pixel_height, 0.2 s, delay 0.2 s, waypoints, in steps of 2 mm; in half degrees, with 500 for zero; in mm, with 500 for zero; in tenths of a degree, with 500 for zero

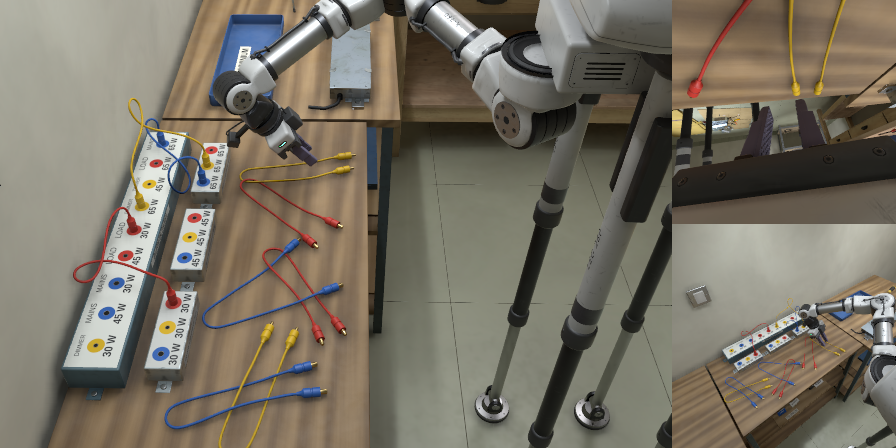R -64 893 1152, 55 80 23, -31 -5 95, 28. Base. Camera 1804, -1 69 73, 100 1 0

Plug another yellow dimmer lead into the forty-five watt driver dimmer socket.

R327154439501498478500 B500500500
